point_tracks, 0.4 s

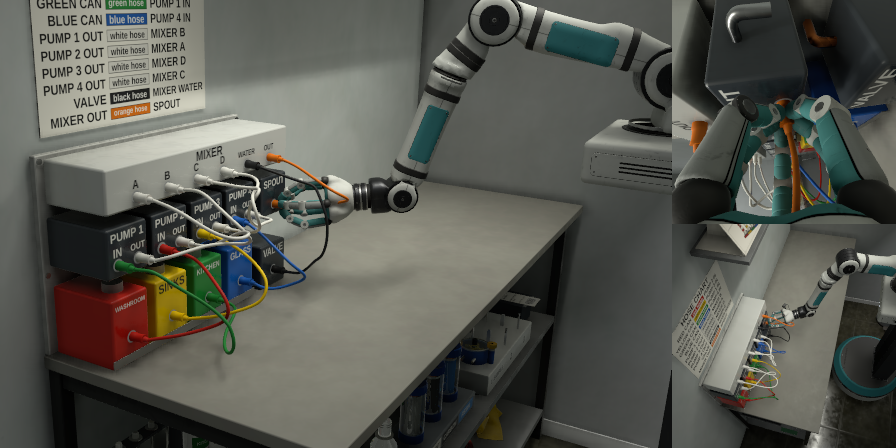R -111 -44 1687, -100 9 -2, 8 74 -67, 12, tips 0 -11 144, 14 -4 145, 10 13 145, -11 11 145, -10 -4 145. Base. Camera 641, 3 -96 -29
0: (339.0, 197.7, 1.689)
1: (283.3, 197.2, 1.698)
2: (283.8, 208.1, 1.676)
3: (0.000, -0.011, 0.144)
4: (0.014, -0.004, 0.145)
5: (0.010, 0.013, 0.145)
6: (-0.011, 0.011, 0.145)
7: (-0.010, -0.004, 0.145)
base: (0.000, 0.000, 0.000)

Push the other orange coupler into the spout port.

0: (335.9, 196.0, 1.691)
1: (280.4, 195.2, 1.702)
2: (280.8, 206.7, 1.679)
3: (0.000, 0.009, 0.129)
4: (-0.019, 0.006, 0.118)
5: (-0.010, -0.014, 0.119)
6: (0.012, -0.016, 0.118)
7: (0.022, 0.007, 0.117)
